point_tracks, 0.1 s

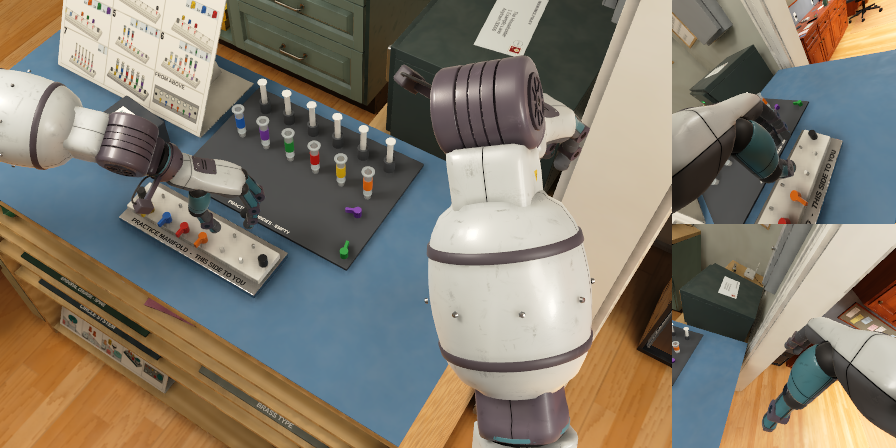R 212 -51 881, 2 57 82, 76 -54 36, 119, tips 21 -14 152, 30 130 154, 6 130 155. L -189 -7 1330, 8 59 80, -96 27 -10, 38, tips 21 -29 153, 33 -87 155, 9 -87 154. Base. Camera 1189, -2 -57 -82
0: (533.1, 110.1, 0.783)
1: (472.3, 211.6, 0.856)
2: (551.3, 150.9, 0.906)
3: (0.021, -0.014, 0.152)
4: (0.030, 0.130, 0.154)
5: (0.006, 0.130, 0.155)
10: (215.3, 176.3, 1.234)
11: (213.7, 223.4, 1.327)
12: (245.1, 214.7, 1.333)
13: (0.021, -0.029, 0.153)
14: (0.033, -0.087, 0.155)
15: (0.009, -0.087, 0.154)
base: (0.000, 0.000, 0.000)

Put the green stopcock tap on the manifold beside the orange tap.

0: (533.2, 110.1, 0.783)
1: (472.3, 211.6, 0.856)
2: (551.3, 151.0, 0.906)
10: (225.3, 175.3, 1.232)
11: (222.6, 220.5, 1.328)
12: (254.7, 216.2, 1.328)
15: (0.009, -0.087, 0.155)
